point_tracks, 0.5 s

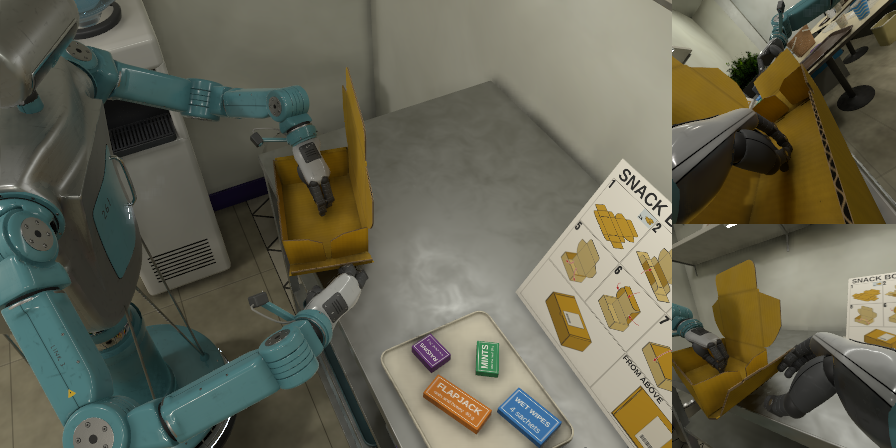R -9 101 1084, -13 -12 98, 86 -51 5, 40, tips 15 19 124, 21 75 126, 4 74 125. L -31 -37 1304, 19 80 56, -41 -45 79, 0, tips 17 -56 118, 21 -63 124, 5 -41 119. Base. Camera 1788, -8 -68 -73
0: (339.0, 297.4, 0.966)
1: (314.8, 290.0, 1.083)
2: (344.8, 272.2, 1.086)
3: (0.015, 0.019, 0.124)
4: (0.021, 0.075, 0.126)
5: (0.004, 0.074, 0.125)
10: (307.5, 155.7, 1.237)
11: (318.3, 203.4, 1.312)
12: (322.1, 207.5, 1.296)
13: (0.017, -0.056, 0.118)
14: (0.021, -0.063, 0.124)
15: (0.005, -0.041, 0.119)
base: (0.000, 0.000, 0.000)

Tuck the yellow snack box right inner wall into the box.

0: (337.5, 277.6, 0.963)
1: (316.0, 284.5, 1.079)
2: (338.7, 257.9, 1.084)
5: (0.004, 0.075, 0.125)
10: (308.0, 158.6, 1.244)
11: (318.1, 205.7, 1.320)
12: (321.8, 209.9, 1.305)
13: (0.017, -0.054, 0.119)
14: (0.021, -0.062, 0.124)
15: (0.005, -0.046, 0.123)
